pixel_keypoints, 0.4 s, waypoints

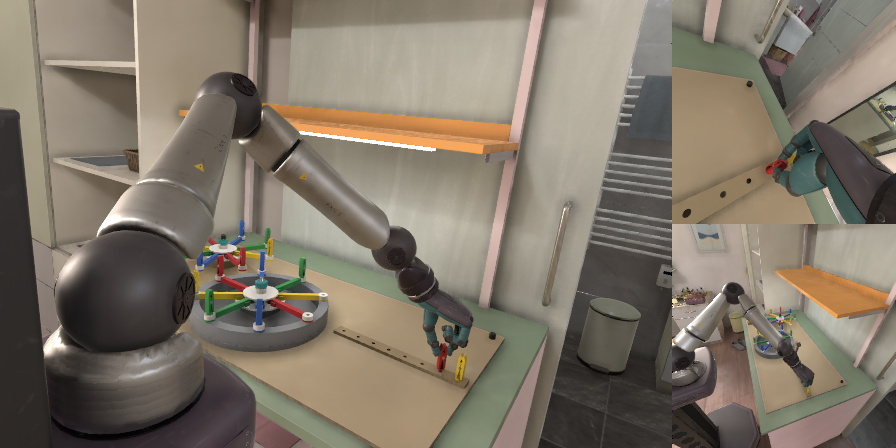R 203 237 813, -3 96 27, 100 1 10, 1, tips 15 35 124, 16 58 125, 6 44 70, -10 40 62, -21 39 56. Base. Camera 483, 8 -96 -26

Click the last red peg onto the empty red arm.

R580546511571634510579635506t502516495i502485494m500500496r500500496l500500498 B500501500
